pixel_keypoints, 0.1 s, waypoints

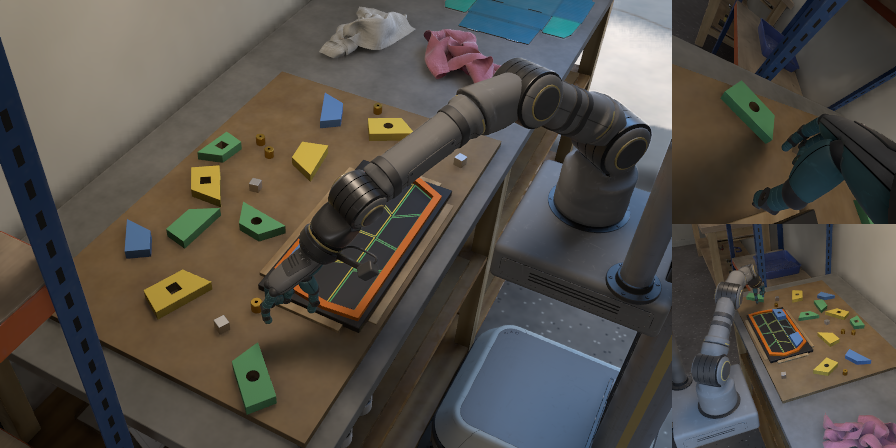R -69 132 1150, -1 72 69, -95 22 -24, 36, tips 13 6 105, 12 73 105, 5 36 62. Base. Camera 1798, 1 -72 -69

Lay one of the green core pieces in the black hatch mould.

R451548500470624500436636501t500500500i500500500m500500500 B499550500
